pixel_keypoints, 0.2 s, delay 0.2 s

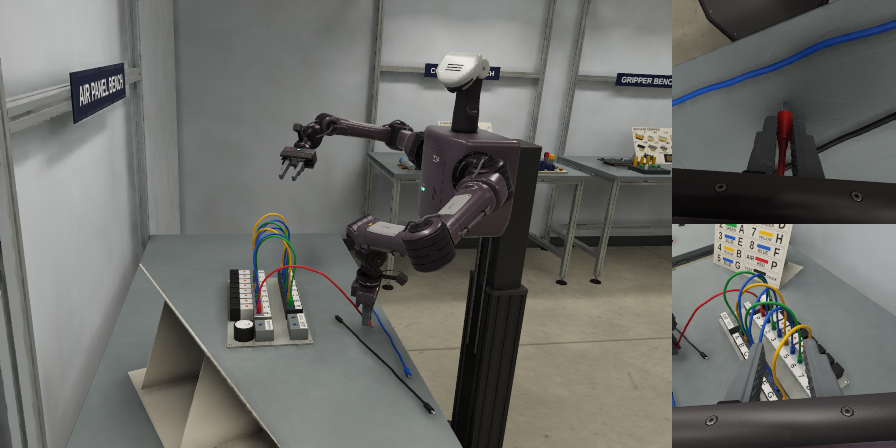R -153 -154 1803, -31 68 -66, -94 -14 29, 33. L 84 263 1559, -3 89 46, -25 44 -87, 12. Base. Camera 742, 5 -95 -30

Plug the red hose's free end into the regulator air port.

R465393500459428500444425500 L520573486510631487511625481 B500500500
